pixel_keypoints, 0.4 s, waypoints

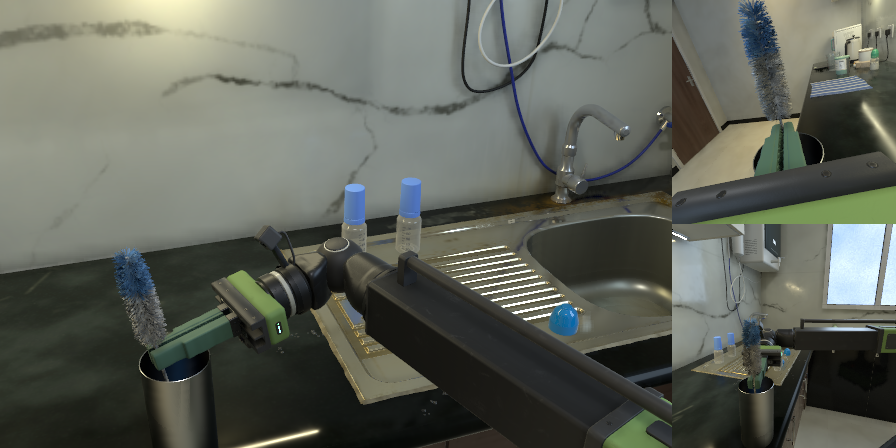R -206 153 808, -82 38 -42, -55 -38 74, 4. Camera 667, 0 -89 -45

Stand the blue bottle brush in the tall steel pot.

R414625499332705490319677509
